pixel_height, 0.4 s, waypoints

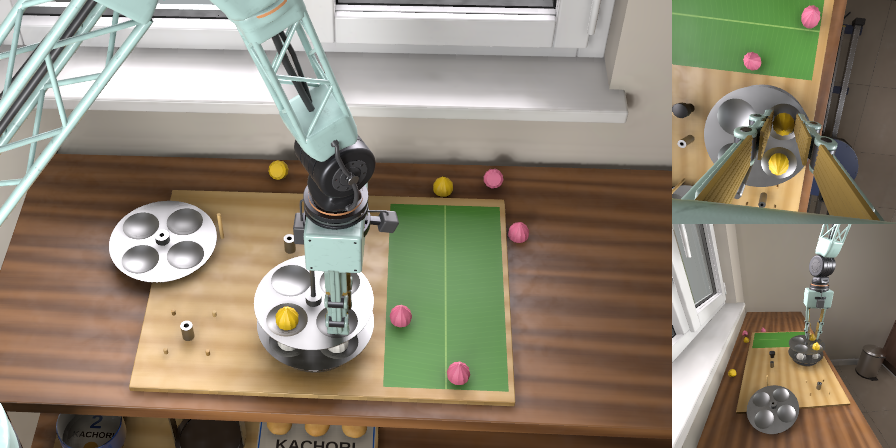R -27 1371 1044, 0 100 0, -9 0 -100, 37. Base. Camera 1509, -2 75 67, 100 2 0

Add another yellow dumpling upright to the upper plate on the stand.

R339310134500499499516 B500500500
